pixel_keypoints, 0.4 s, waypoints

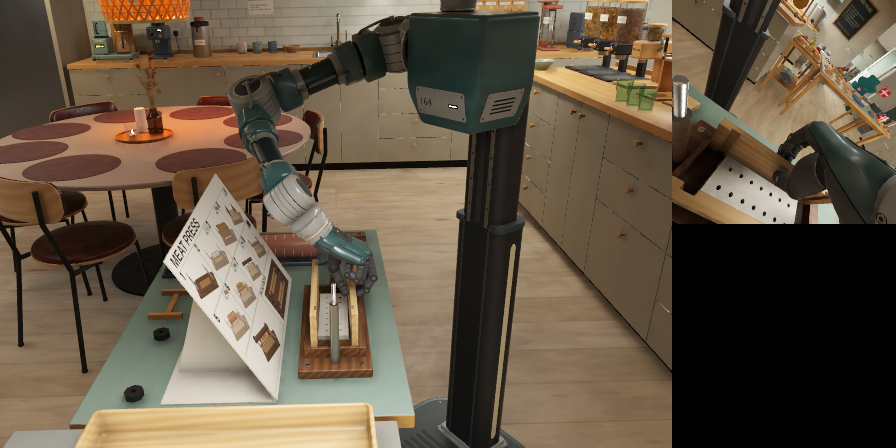R 32 126 1100, 6 93 37, 100 -6 -1, 11, tips 14 33 124, 23 58 125, 7 58 125, -10 43 56, -22 42 51. Base. Camera 622, -2 -92 -38

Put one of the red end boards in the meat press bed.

R512497494501585494529582494t501486500i500516501m500516500r500498504l500499503 B500500500
